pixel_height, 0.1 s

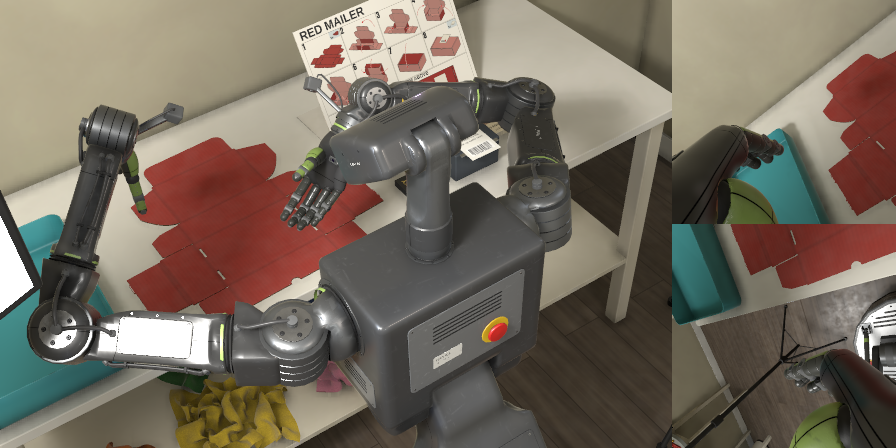R -167 1064 1170, -52 1 -85, -26 95 17, 96, tips 15 -12 123, 21 106 124, 4 106 125, -13 107 122, -28 104 102. L -438 1005 1156, 0 100 0, 52 0 -86, 96, tips 15 12 123, 21 -106 124, 4 -106 125, -13 -107 122, -28 -104 102. Base. Camera 1391, -6 69 72, 100 9 0

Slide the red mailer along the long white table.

R277184347433525490500t500500500i500500500m500500500r500500500l500500500 L127187385 B500500500
